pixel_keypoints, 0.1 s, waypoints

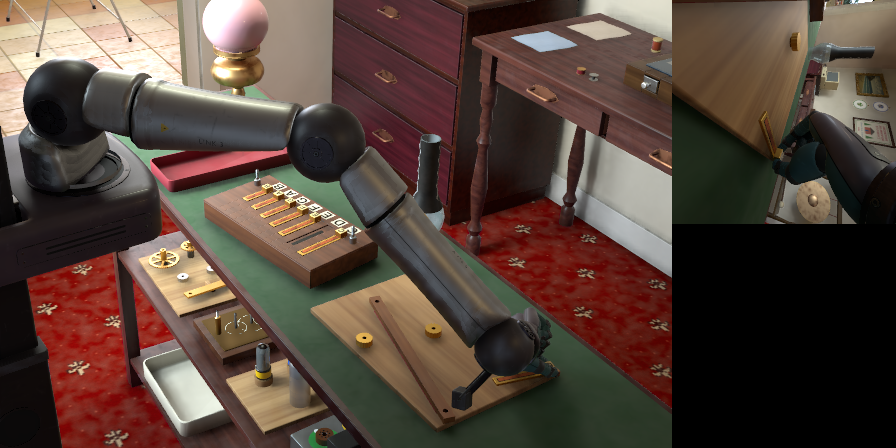R 317 213 1449, 70 47 54, -31 -48 82, 5, tips 15 32 125, 16 60 126, 6 43 74, -10 40 66, -22 39 59. Base. Camera 940, 2 -86 -51

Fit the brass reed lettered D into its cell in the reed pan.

R660655497711710499704697497t502513495i502487494m500500498r500500497l500500497 B501499500
